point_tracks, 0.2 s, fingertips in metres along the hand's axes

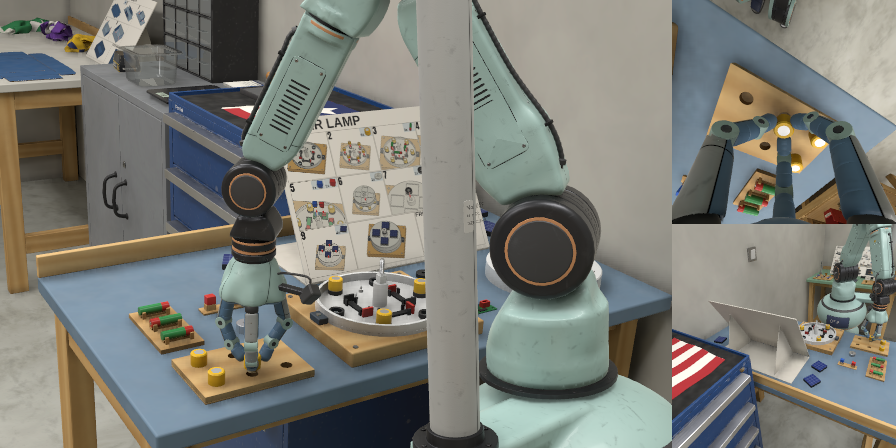R -117 183 1287, -4 94 34, -85 14 -51, 19, tips 0 -18 146, 15 8 146, -15 9 146. Base. Camera 655, 4 -94 -34
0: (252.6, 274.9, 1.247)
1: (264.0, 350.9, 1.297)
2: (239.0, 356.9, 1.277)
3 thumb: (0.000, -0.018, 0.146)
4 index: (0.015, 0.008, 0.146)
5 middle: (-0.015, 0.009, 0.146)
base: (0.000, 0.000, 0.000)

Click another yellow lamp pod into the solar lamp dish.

0: (260.2, 256.3, 1.253)
1: (266.5, 333.8, 1.299)
2: (251.5, 337.3, 1.287)
3 thumb: (0.000, -0.011, 0.143)
4 index: (0.006, 0.004, 0.142)
5 middle: (-0.007, 0.004, 0.141)
